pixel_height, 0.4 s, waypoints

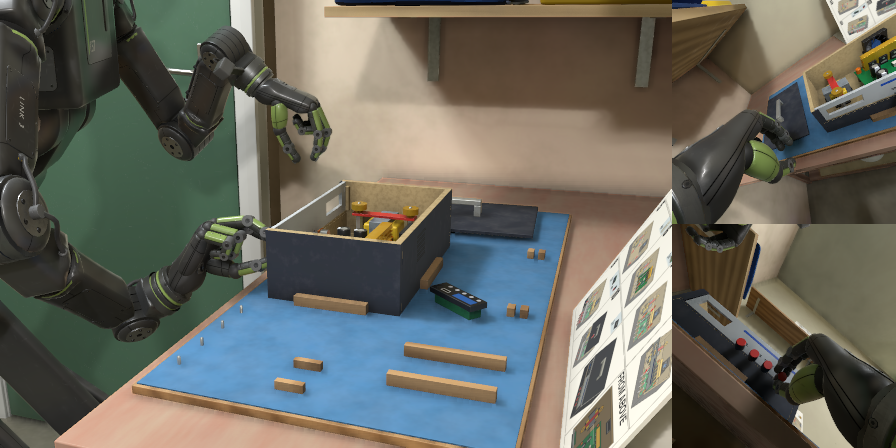R -96 332 975, 98 1 -21, 6 -97 22, 9, tips 15 33 124, 24 57 126, 7 59 126, -10 42 58, -21 41 53. L -56 253 1262, 17 98 -2, -98 18 10, 18, tips 15 -31 124, 24 -63 126, 6 -63 125, -10 -40 66, -22 -39 59. Base. Camera 390, 0 29 96, 100 1 0

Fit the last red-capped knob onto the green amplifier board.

R272250057500500500491t501508498i499497499m500496498r500499501l500500500 L304152137t500500500i500500500r500500500l500500500 B500500500
